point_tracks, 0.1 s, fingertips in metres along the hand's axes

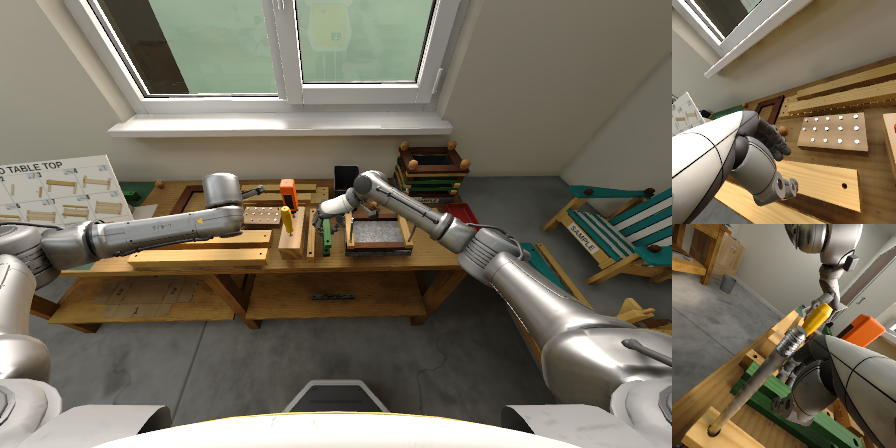R -32 25 777, -19 66 72, -97 -5 -22, 19, tips 16 32 134, 25 67 135, 6 67 135, -11 67 132. L -317 -10 733, 0 66 75, 63 58 -51, 35, tips 14 -25 134, 25 -76 135, 7 -76 135, -11 -77 132. Base. Head 0 49. Camera 669, 0 -66 -75
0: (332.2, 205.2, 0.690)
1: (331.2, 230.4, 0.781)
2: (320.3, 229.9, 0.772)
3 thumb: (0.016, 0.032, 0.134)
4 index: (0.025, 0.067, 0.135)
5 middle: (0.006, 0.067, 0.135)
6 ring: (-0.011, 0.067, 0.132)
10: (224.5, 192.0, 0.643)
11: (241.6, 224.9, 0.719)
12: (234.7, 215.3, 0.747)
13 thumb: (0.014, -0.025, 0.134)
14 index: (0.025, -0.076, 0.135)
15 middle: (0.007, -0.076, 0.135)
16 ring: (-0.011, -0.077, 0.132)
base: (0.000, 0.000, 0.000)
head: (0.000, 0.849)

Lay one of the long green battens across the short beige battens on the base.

0: (332.1, 191.0, 0.647)
1: (328.9, 219.3, 0.736)
2: (321.7, 218.9, 0.731)
3 thumb: (0.017, 0.059, 0.124)
4 index: (0.023, 0.052, 0.130)
5 middle: (0.006, 0.061, 0.132)
6 ring: (-0.011, 0.062, 0.130)
10: (224.4, 192.0, 0.643)
11: (241.5, 224.9, 0.719)
12: (234.6, 215.3, 0.747)
13 thumb: (0.015, -0.025, 0.134)
16 ring: (-0.012, -0.078, 0.132)
